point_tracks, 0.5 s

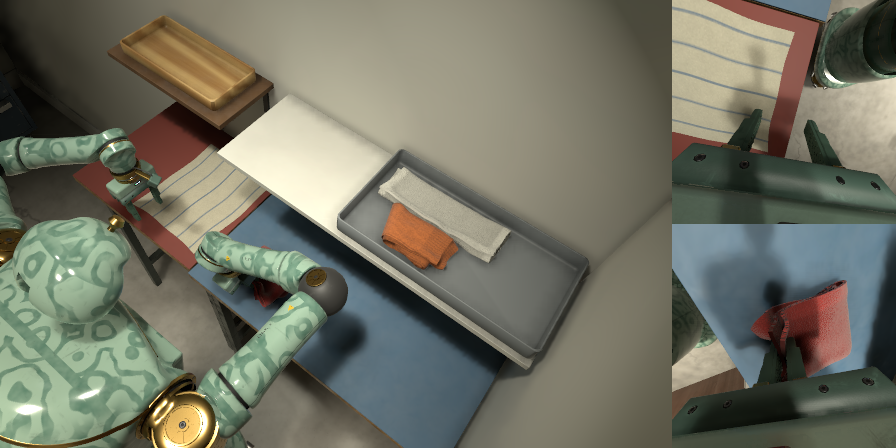R -214 145 1249, 21 41 89, 60 -77 21, 9. L -492 -43 1280, 6 62 78, -62 64 -46, 60. Base. Camera 1960, 5 -54 -84
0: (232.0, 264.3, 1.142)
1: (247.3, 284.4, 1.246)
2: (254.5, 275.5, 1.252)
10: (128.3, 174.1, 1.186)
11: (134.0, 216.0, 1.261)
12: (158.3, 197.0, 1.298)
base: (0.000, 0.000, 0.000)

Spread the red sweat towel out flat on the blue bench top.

0: (242.3, 247.6, 1.137)
1: (260.2, 265.1, 1.244)
2: (266.1, 257.3, 1.247)
10: (128.3, 174.1, 1.186)
11: (134.0, 216.0, 1.262)
12: (158.3, 197.0, 1.298)
